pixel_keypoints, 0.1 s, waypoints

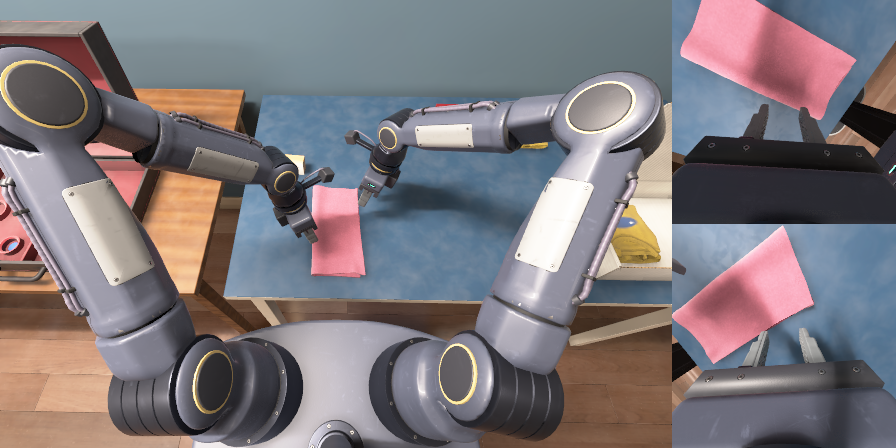R 78 -76 799, -21 47 86, 41 -76 51, 44. L -64 14 749, 20 48 85, 38 76 -52, 44. Base. Head 0 60. Camera 737, 0 -49 -87

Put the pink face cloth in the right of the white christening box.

R543425492525483491530453492 L454457522474515519469483518 B500501500 E497499
